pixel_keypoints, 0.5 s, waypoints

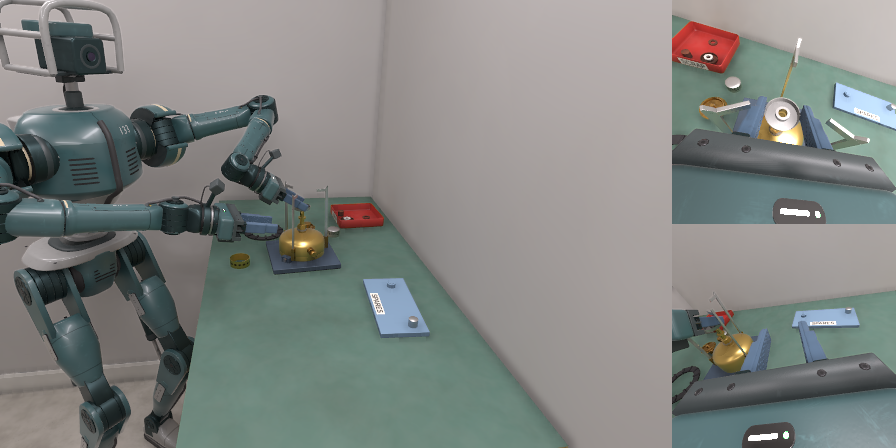R -154 1 993, 90 8 44, 38 37 -85, 40. L -99 -59 1227, 80 44 42, 26 38 -89, 48. Base. Camera 590, 4 -92 -38

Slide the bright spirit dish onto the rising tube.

R380493500 L428445504467479507462469500
